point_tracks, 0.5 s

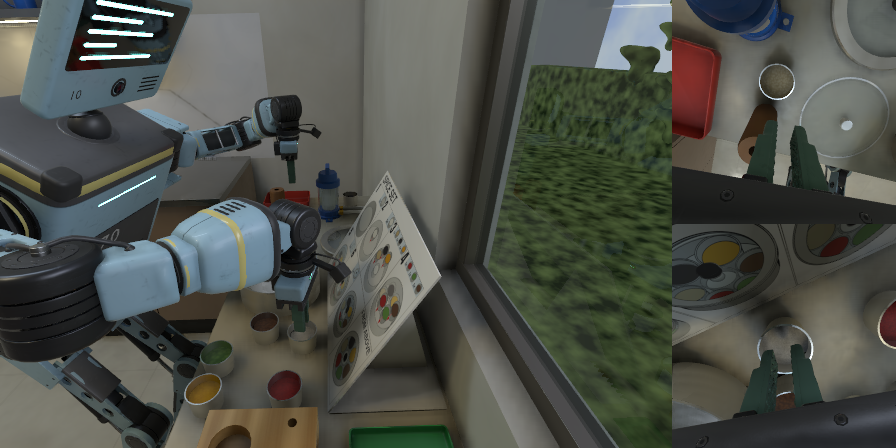R -66 184 649, 2 89 45, -17 45 -88, 15. L -137 -143 1060, 2 89 45, 8 45 -89, 15. Base. Camera 522, -2 -89 -46
0: (295.8, 267.4, 0.595)
1: (302.9, 313.4, 0.665)
2: (298.1, 326.4, 0.634)
10: (287.8, 138.4, 1.006)
11: (291.0, 179.0, 1.045)
12: (291.3, 175.3, 1.076)
base: (0.000, 0.000, 0.000)

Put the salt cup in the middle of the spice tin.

0: (296.4, 278.1, 0.604)
1: (303.3, 322.3, 0.674)
2: (298.6, 335.5, 0.643)
10: (288.0, 138.5, 1.006)
11: (291.1, 179.1, 1.045)
12: (291.4, 175.3, 1.076)
